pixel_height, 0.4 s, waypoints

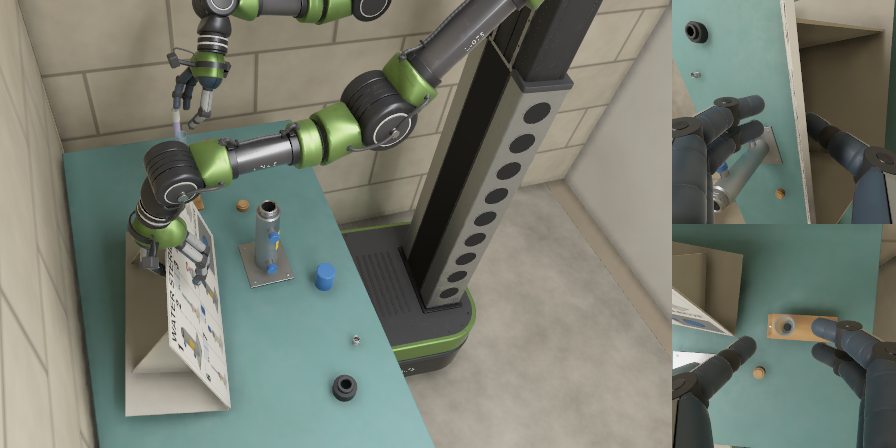R -205 908 999, -37 91 -20, -47 0 88, 45, tips 0 -32 145, 12 31 146, -12 31 146. L -155 928 605, 31 94 -12, -95 32 4, 29, tips 0 22 143, 12 -24 145, -12 -24 145. Camera 1174, 9 78 62, 99 -12 0

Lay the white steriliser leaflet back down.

R187111265t500500500i500501500m500501500 L177266261494477508520t500515504i500494502m500493502
